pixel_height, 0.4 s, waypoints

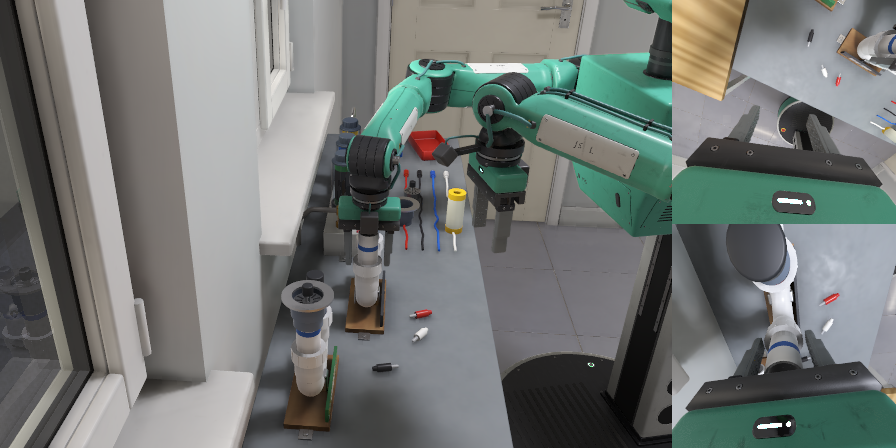R 64 681 1101, 0 100 1, 100 0 -5, 61. L 239 518 917, 1 100 0, -19 0 98, 70. Base. Camera 828, 0 48 88, 100 -1 0

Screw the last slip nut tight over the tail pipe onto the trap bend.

R367257147500404500500 L488231310 B500500500
